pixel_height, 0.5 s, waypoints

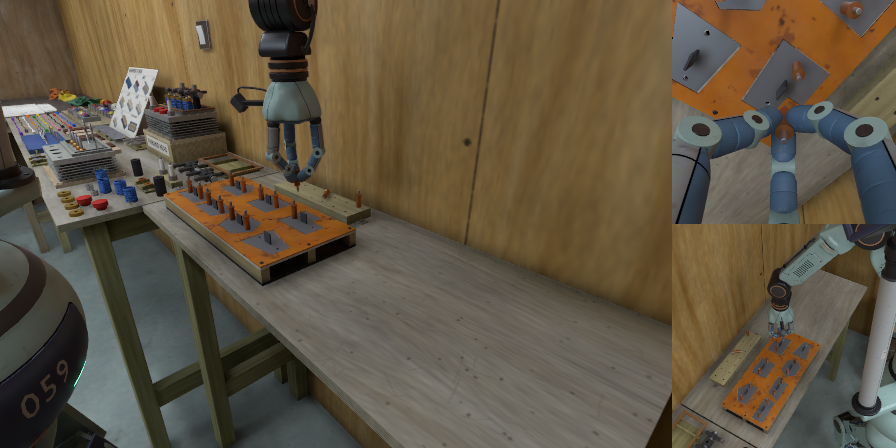R -70 197 633, 1 100 1, 69 -1 72, 3, tips 0 -10 145, 9 5 145, -8 4 145. Base. Camera 289, -1 42 91, 100 2 0

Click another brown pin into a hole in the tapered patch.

R256210049499500501504t500516491i480488486m521488485
